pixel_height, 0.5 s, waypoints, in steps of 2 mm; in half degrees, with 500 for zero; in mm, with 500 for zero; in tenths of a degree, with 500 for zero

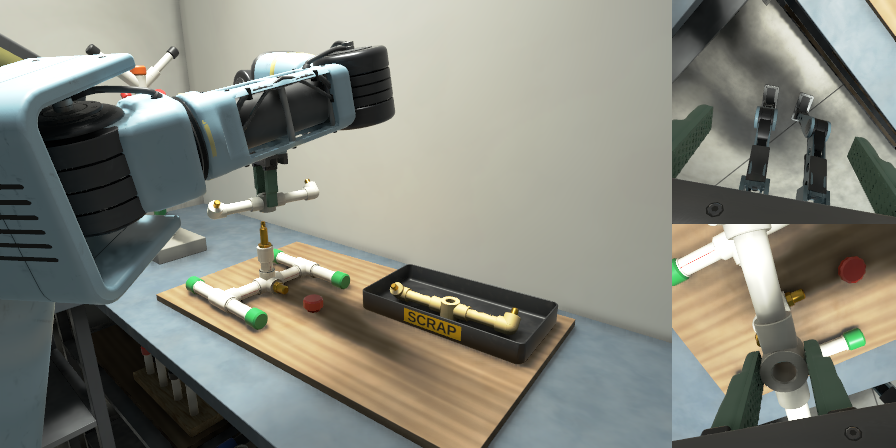R -144 214 879, 0 100 0, 57 0 -82, 33. L -517 182 754, 0 100 0, 99 0 -17, 110. Base. Camera 1235, -1 30 96, 100 4 0

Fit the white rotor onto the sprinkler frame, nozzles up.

R263199508500500500467 L036205527 B500500500
